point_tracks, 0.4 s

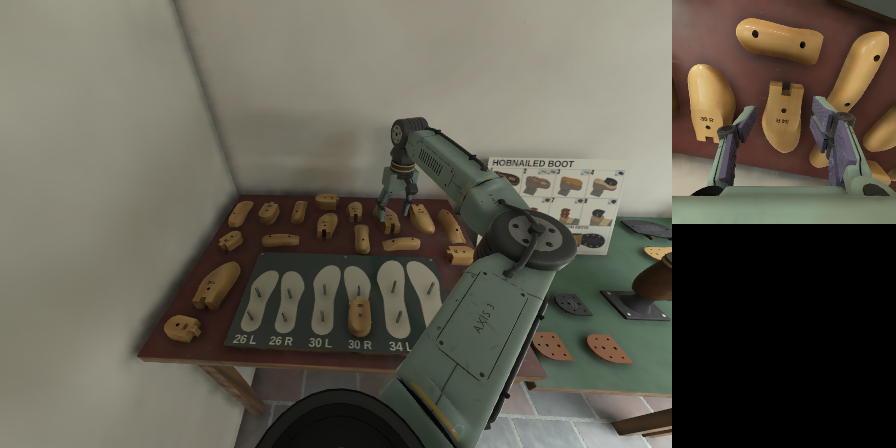R 180 -38 724, 0 76 65, -98 13 -16, 69. Base. Camera 1352, 0 -76 -65
0: (398.8, 177.2, 0.646)
1: (405.0, 209.2, 0.731)
2: (378.4, 212.7, 0.717)
base: (0.000, 0.000, 0.000)

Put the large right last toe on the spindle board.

0: (398.4, 179.3, 0.650)
1: (404.7, 210.9, 0.735)
2: (378.3, 214.4, 0.721)
